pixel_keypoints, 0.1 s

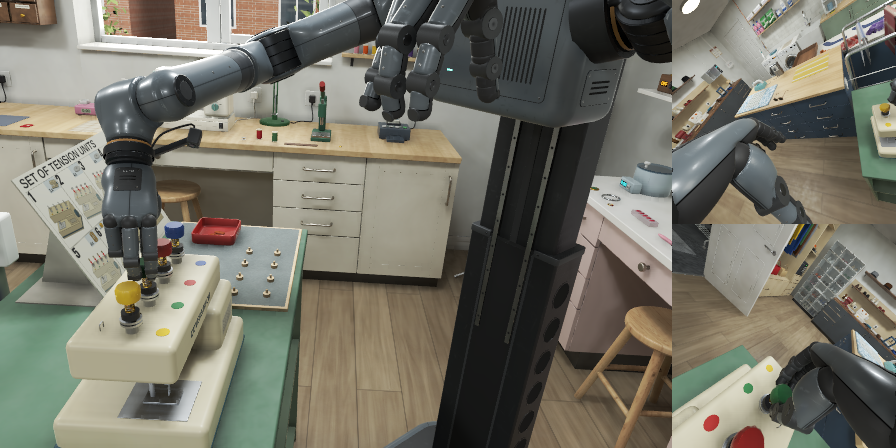R -263 55 706, -7 92 40, 24 40 -88, 22, tips 17 27 123, 25 65 125, 6 65 125, -13 40 62. L 80 -101 386, -6 92 40, 78 -20 59, 96, tips 17 13 122, 29 -106 123, 6 -107 125, -18 -107 121. Camera 597, 6 -92 -40

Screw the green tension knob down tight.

R302434499315550490305563508t501515496i499490497m500493497r500500497 L629090497649295497548306497
